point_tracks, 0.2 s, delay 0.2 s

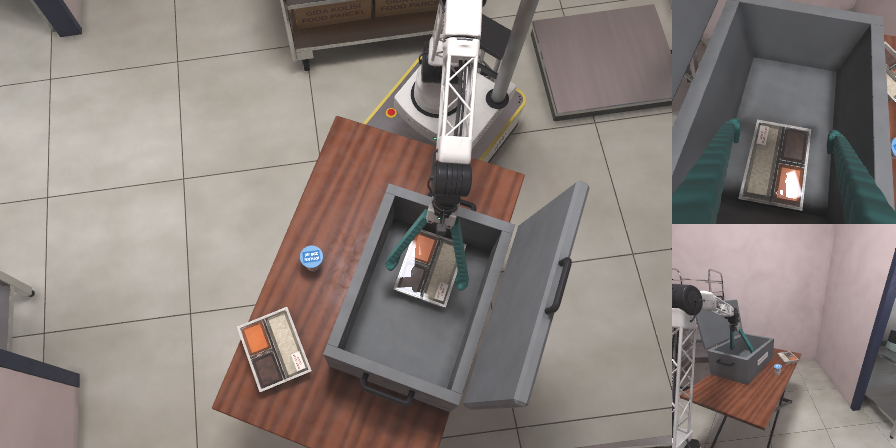R 271 148 2031, -5 64 77, -95 -26 15, 190. Camera 2920, -5 -34 -94
0: (431.8, 247.8, 1.939)
1: (459.6, 282.0, 2.015)
2: (391.6, 262.8, 2.047)

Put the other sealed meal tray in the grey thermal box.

0: (416.1, 251.9, 1.857)
1: (447.3, 285.9, 1.933)
2: (375.1, 272.1, 1.958)
